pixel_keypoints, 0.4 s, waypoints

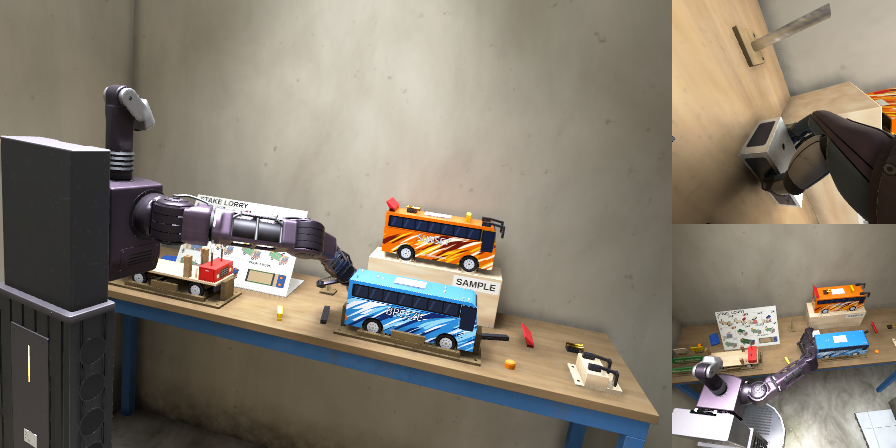R 84 249 1575, 40 89 21, 23 -32 92, 55, tips 13 8 105, 17 78 107, 4 73 105, -11 74 102, -23 75 92. Base. Camera 1358, 11 -97 -20

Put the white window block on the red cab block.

R510564499523619504527607495t502530494i500490501m500488498r500496500l500499500 B500500500
